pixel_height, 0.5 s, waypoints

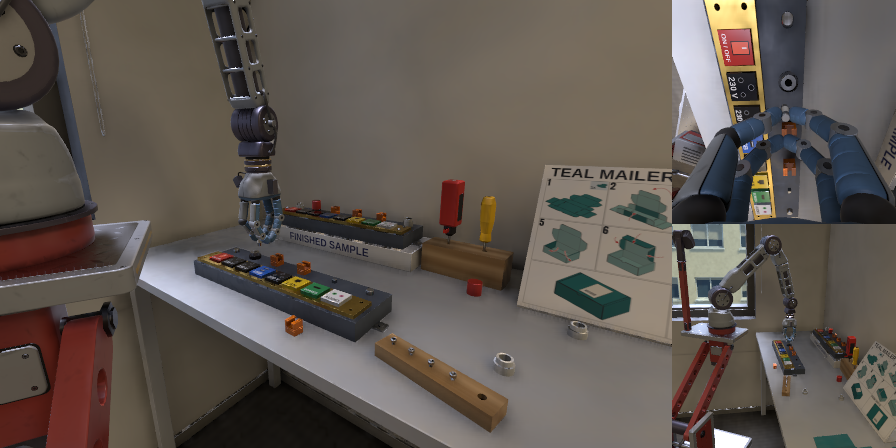R -173 220 740, 1 100 0, 60 0 80, 5, tips 19 -8 146, 18 12 146, -18 5 146, -18 -6 146. Camera 324, 0 25 97, 100 1 0

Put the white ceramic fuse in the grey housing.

R257238088501500500495t500510496i500486494m500484492r500516492
